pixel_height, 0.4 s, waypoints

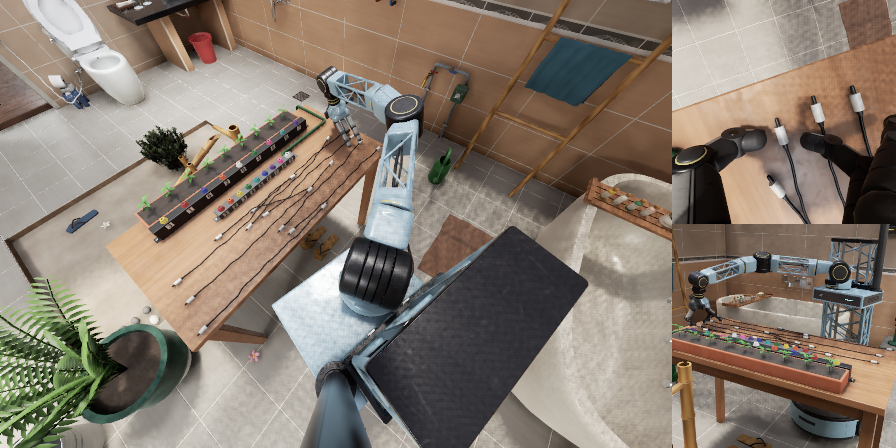R 34 809 1029, 24 97 4, 49 -8 -87, 40, tips 0 -33 158, 30 125 157, 0 30 160, -30 124 157. Base. Camera 830, 0 87 49, 100 0 0

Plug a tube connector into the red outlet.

R341133006500501500490t500505499i500499501m500494499r500499501 B500500500
